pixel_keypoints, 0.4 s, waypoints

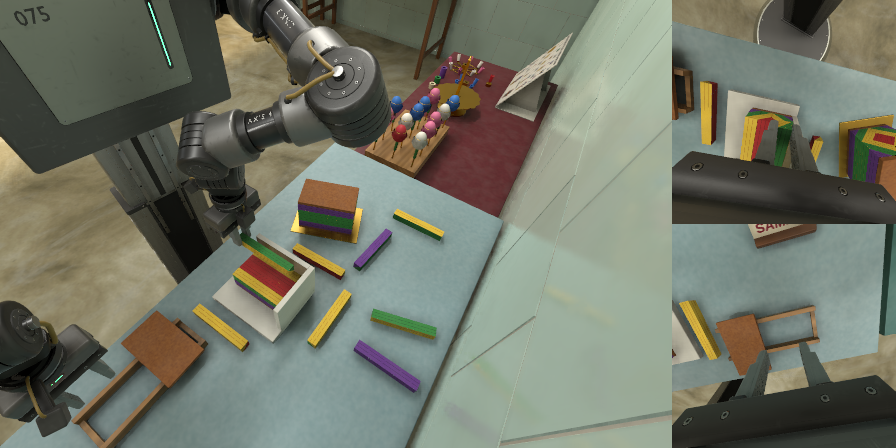R -391 258 514, -5 61 79, -56 64 -53, 42. L -216 28 738, -5 61 79, 55 -64 53, 18. Base. Camera 741, 5 -61 -79

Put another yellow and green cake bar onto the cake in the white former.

R206710499274714500237766499 L398468513412513509404526514
